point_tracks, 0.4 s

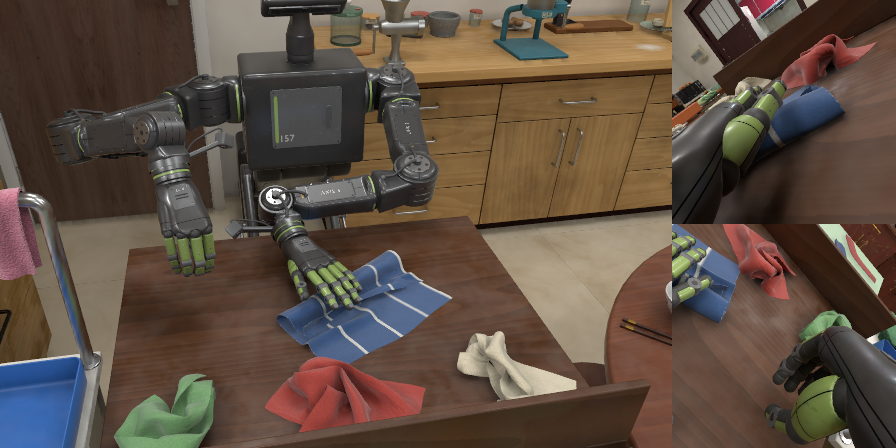R -228 62 1016, -2 84 54, 46 49 -75, 20, tips 15 29 124, 21 64 125, 4 64 125, -13 65 122, -27 67 109. L -41 158 1091, 17 98 8, -54 2 84, 30, tips 57 -104 74, 27 -143 97, 4 -154 102, -18 -145 98, -40 -123 85. Base. Camera 1496, 1 -84 -54
0: (191.4, 198.2, 0.951)
1: (196.0, 253.7, 1.031)
2: (202.9, 266.4, 1.001)
3: (0.015, 0.029, 0.124)
4: (0.021, 0.064, 0.125)
5: (0.004, 0.064, 0.125)
6: (-0.013, 0.065, 0.122)
7: (-0.027, 0.067, 0.109)
10: (300.9, 245.6, 1.081)
11: (305.4, 309.6, 1.112)
12: (319.4, 312.3, 1.069)
13: (0.057, -0.104, 0.074)
14: (0.027, -0.143, 0.097)
15: (0.004, -0.154, 0.102)
16: (-0.018, -0.145, 0.098)
17: (-0.040, -0.123, 0.085)
base: (0.000, 0.000, 0.000)

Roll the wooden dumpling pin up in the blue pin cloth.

0: (191.1, 198.3, 0.951)
1: (195.8, 253.7, 1.031)
2: (202.7, 266.5, 1.001)
5: (0.004, 0.065, 0.125)
7: (-0.028, 0.066, 0.109)
10: (299.2, 242.1, 1.084)
11: (303.7, 305.9, 1.114)
12: (317.6, 308.5, 1.072)
13: (0.056, -0.103, 0.074)
15: (0.004, -0.153, 0.102)
16: (-0.018, -0.144, 0.098)
17: (-0.039, -0.122, 0.086)
